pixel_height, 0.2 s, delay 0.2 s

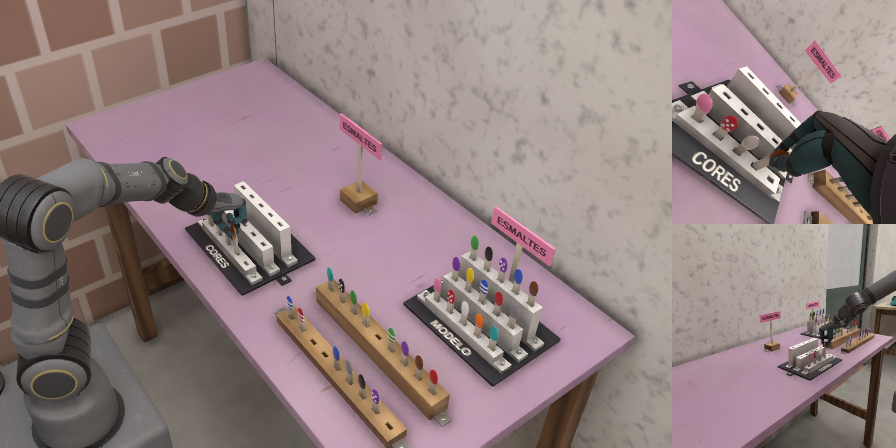R -199 954 1079, 6 100 3, 84 -7 54, 0, tips 13 32 104, 14 45 106, 6 37 55. Base. Camera 1046, 0 66 75, 100 0 0

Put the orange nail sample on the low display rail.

R233234080t501509497i501491497m500500500 B500500500
